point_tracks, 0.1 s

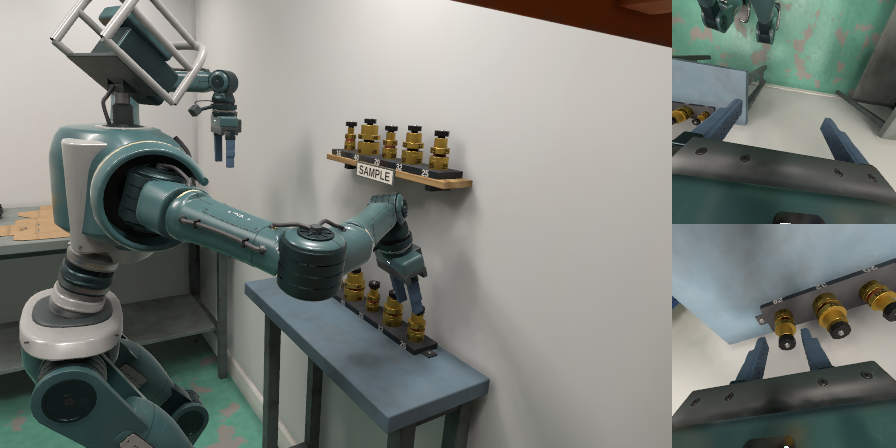R 149 158 972, 25 88 39, -43 -26 86, 46. L -312 -178 1326, -6 97 25, -47 -25 85, 110. Base. Camera 494, 6 -97 -25
0: (396.0, 249.7, 0.925)
1: (417.5, 307.1, 0.943)
2: (399.1, 294.2, 1.001)
10: (223.0, 115.0, 1.295)
11: (217.2, 156.1, 1.381)
12: (229.6, 162.4, 1.271)
base: (0.000, 0.000, 0.000)

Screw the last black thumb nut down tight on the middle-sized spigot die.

0: (377.4, 240.1, 0.905)
1: (404.9, 301.9, 0.911)
2: (376.6, 283.1, 0.996)
10: (222.9, 115.0, 1.295)
11: (217.1, 156.0, 1.381)
12: (229.5, 162.4, 1.270)
